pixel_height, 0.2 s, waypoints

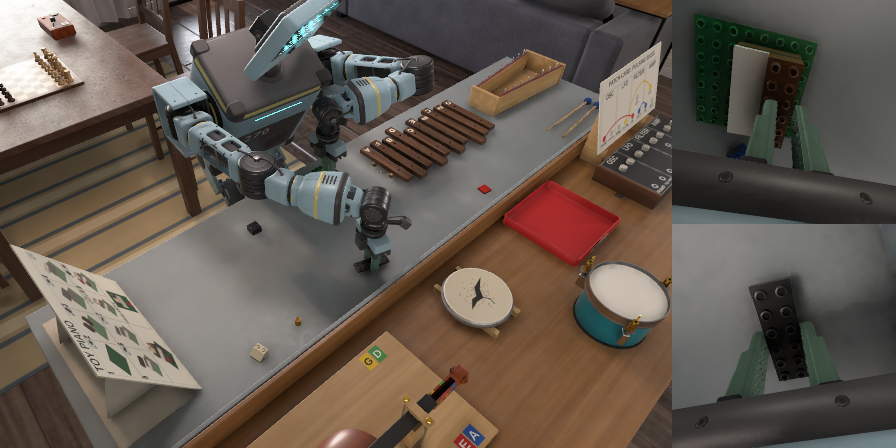R 97 1015 867, 0 100 1, 41 1 -91, 31. L -21 962 1190, 1 100 1, 70 0 -72, 15. Base. Camera 1039, 0 71 70, 100 0 0

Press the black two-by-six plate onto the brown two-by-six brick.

R366249034500501500469 L338167087500499500503 B499500500
